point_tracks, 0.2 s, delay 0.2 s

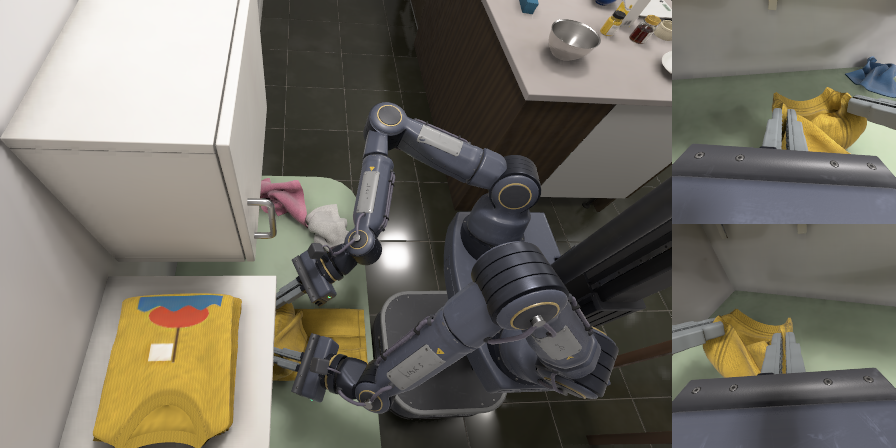R -128 168 817, -84 54 9, -44 -75 49, 4. L -123 268 759, -89 -8 45, 31 -83 46, 5. Base. Camera 1735, 9 -51 -85
0: (322.3, 270.7, 0.806)
1: (278.5, 304.5, 0.811)
2: (274.6, 295.0, 0.823)
10: (326.3, 369.4, 0.705)
11: (276.8, 348.4, 0.765)
12: (272.2, 360.6, 0.753)
base: (0.000, 0.000, 0.000)

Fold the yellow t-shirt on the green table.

0: (342.0, 275.9, 0.834)
1: (300.6, 309.2, 0.841)
2: (296.1, 299.2, 0.854)
10: (348.1, 371.4, 0.732)
11: (300.0, 350.8, 0.797)
12: (295.5, 363.4, 0.784)
